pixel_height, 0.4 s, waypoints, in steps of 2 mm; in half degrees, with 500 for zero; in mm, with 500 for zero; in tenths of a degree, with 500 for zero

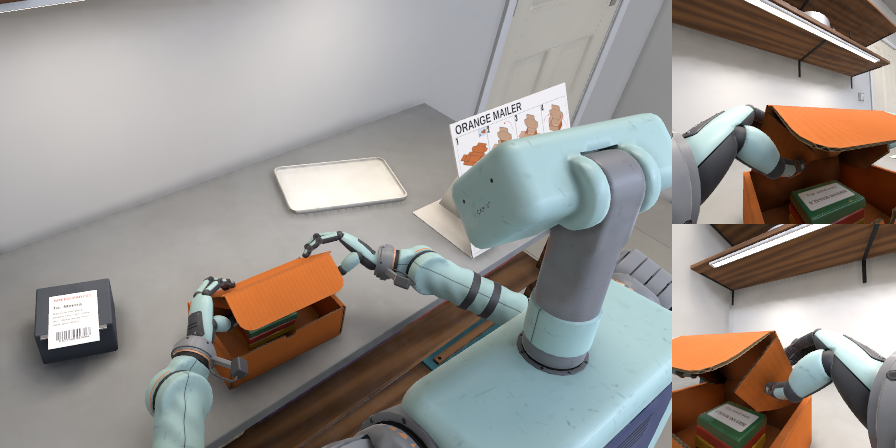R 37 738 779, -86 41 -30, -50 -59 64, 29, tips 12 18 104, 18 59 105, 3 60 106. L -92 739 679, 50 41 76, 49 59 -64, 36, tips 13 -16 105, 17 -63 106, 4 -64 106. Base. Camera 1669, 7 63 77, 99 -10 0

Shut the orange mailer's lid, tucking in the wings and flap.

R314267461505500504497t501501500i500499500m500497499 L233304461505500503485t500498500i500502499m500504499 B500500500
